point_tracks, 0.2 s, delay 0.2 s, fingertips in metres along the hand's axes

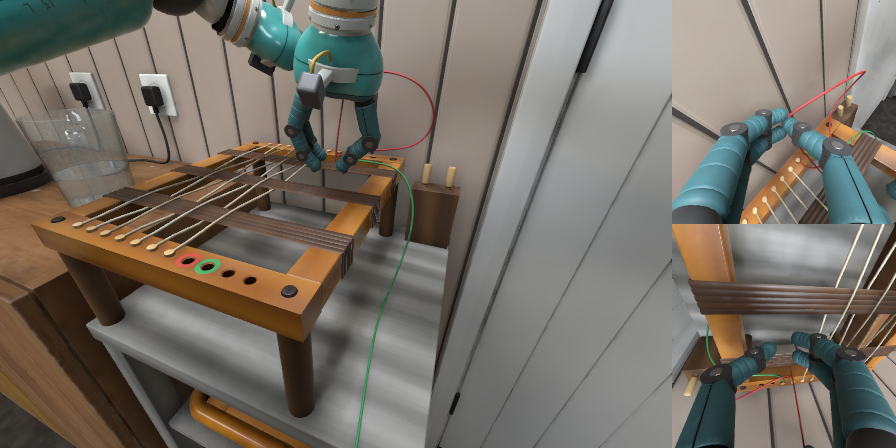R -7 -85 368, -9 65 76, -96 -27 12, 16, tips 0 -17 145, 12 16 146, -12 16 146. L 11 -215 427, 75 14 65, 37 73 -58, 0, tips 0 7 146, 12 -4 147, -12 -4 147. Base. Head 12 30. Camera 279, 0 -87 -50
0: (338.2, 56.5, 0.277)
1: (342.9, 161.0, 0.366)
2: (316.2, 154.3, 0.370)
3 thumb: (0.000, -0.017, 0.145)
4 index: (0.012, 0.016, 0.146)
5 middle: (-0.012, 0.016, 0.146)
10: (270.4, 34.9, 0.349)
11: (344.6, 82.8, 0.421)
12: (339.5, 77.0, 0.433)
13 thumb: (0.000, 0.007, 0.146)
14 index: (0.012, -0.004, 0.147)
15 middle: (-0.012, -0.004, 0.147)
base: (0.000, 0.000, 0.000)
head: (0.209, 0.524)

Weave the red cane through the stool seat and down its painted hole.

0: (338.1, 56.5, 0.277)
1: (341.3, 160.6, 0.366)
2: (317.5, 154.6, 0.370)
3 thumb: (0.000, -0.016, 0.145)
4 index: (0.012, 0.014, 0.147)
5 middle: (-0.012, 0.014, 0.146)
10: (279.7, 59.3, 0.364)
11: (345.2, 112.5, 0.438)
12: (339.8, 107.9, 0.451)
13 thumb: (0.000, 0.001, 0.144)
14 index: (0.012, 0.001, 0.145)
15 middle: (-0.012, 0.001, 0.146)
